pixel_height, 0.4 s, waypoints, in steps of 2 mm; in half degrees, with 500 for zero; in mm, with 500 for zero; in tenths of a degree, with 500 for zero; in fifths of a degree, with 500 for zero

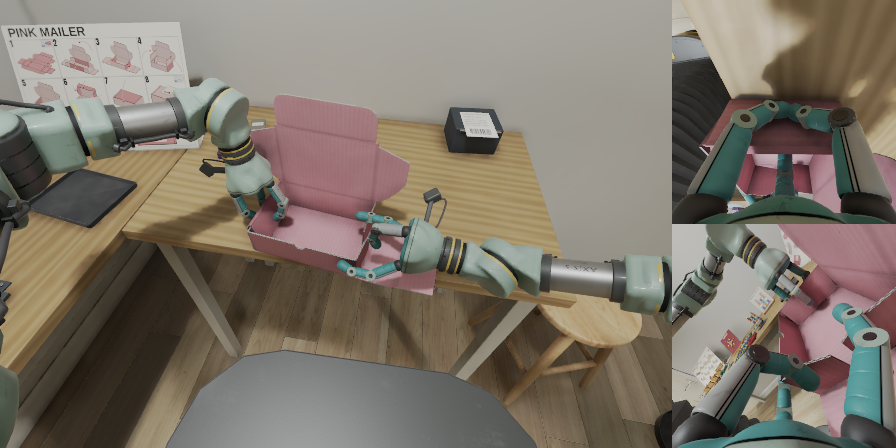R 32 442 379, -94 3 35, 8 99 14, 88, tips 0 27 99, 56 35 150, -54 32 147. L -146 504 475, 16 99 -4, -23 8 97, 11, tips 0 12 142, 6 4 144, -19 -9 145. Base. Head 8 48. Camera 1338, 0 75 67, 100 0 0

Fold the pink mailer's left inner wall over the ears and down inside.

R353230446497501501509t500501502i509495496m492502498 L267219411499500500503t500484490i470510476m531516480
